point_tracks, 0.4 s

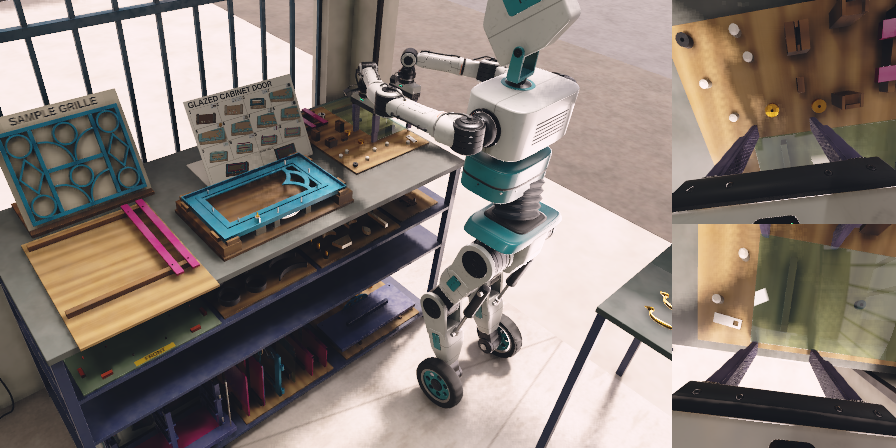R 257 -421 2331, -8 80 59, -64 -50 59, 95. L 113 -351 2232, -1 77 64, -64 -49 59, 95. Base. Camera 1123, 4 -79 -61
0: (403.0, 91.1, 2.260)
1: (408.6, 124.6, 2.297)
2: (388.6, 113.5, 2.365)
10: (365.3, 104.4, 2.155)
11: (354.3, 126.5, 2.266)
12: (374.1, 138.4, 2.198)
base: (0.000, 0.000, 0.000)

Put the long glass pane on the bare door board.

0: (400.9, 90.0, 2.246)
1: (405.9, 124.0, 2.280)
2: (385.1, 113.1, 2.345)
10: (369.1, 101.0, 2.156)
11: (359.4, 122.6, 2.270)
12: (378.7, 134.7, 2.201)
